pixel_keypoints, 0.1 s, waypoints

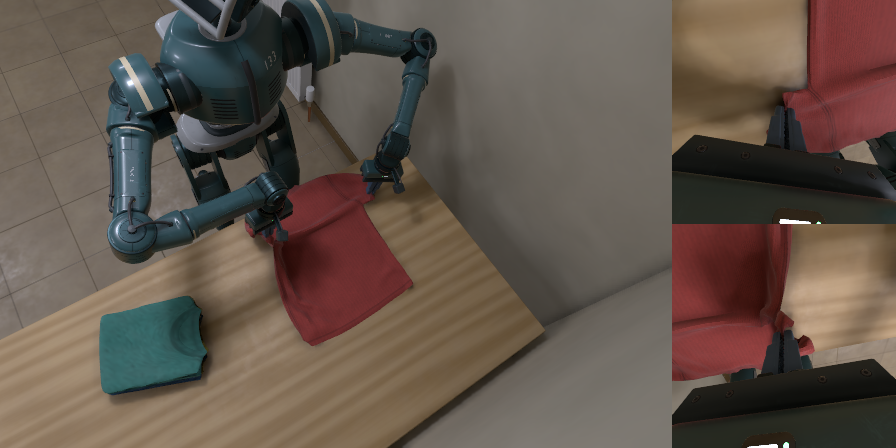R -179 19 1198, -17 47 87, -79 46 -41, 3. L 106 -104 1375, -25 48 84, -96 2 -30, 3. Base. Camera 2010, 8 -43 -90

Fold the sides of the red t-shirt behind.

R446467510442501505437504508 L548413503531447502536447501 B500500500
